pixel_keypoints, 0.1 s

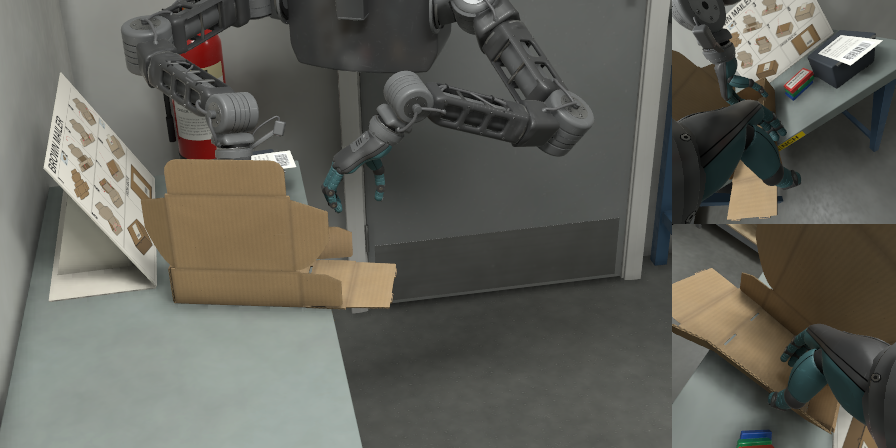R -157 16 1969, 6 69 72, -2 72 -69, 53, tips 15 13 124, 21 81 125, 4 81 125, -13 82 122. L 40 -49 2009, 9 85 52, 99 -15 6, 62, tips 15 -8 124, 21 -85 125, 4 -85 125, -13 -86 122. Base. Camera 1897, -5 -86 -51

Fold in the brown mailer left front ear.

R407473511416519511413566509t500500500i500500500m500500500r500500500 L537395505553483505507476507t500500500i500500500m500500500r500500500 B500500500
